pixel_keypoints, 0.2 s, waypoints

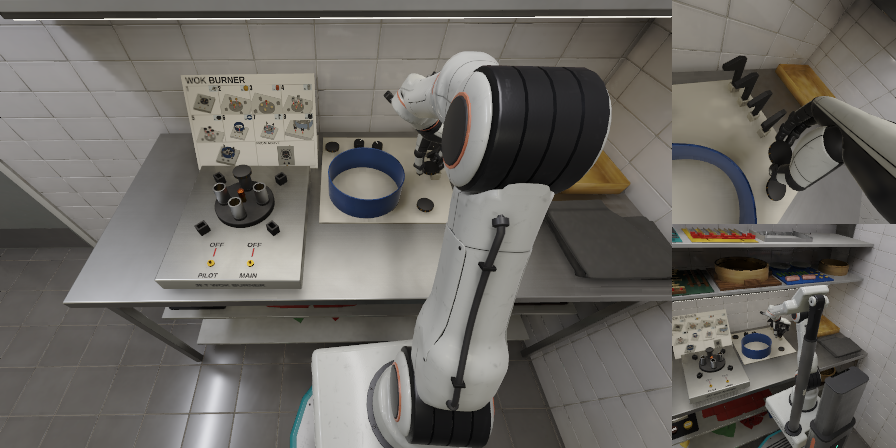R 282 -175 871, 1 60 80, 89 -37 27, 43, tips 21 33 177, 34 97 178, 9 98 178, -14 58 81, -31 59 73. Base. Camera 711, 0 -61 -80

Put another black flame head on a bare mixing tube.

R585354473569411477582404473t501516497i499492498m500494498r500502498l500501499 B500500500
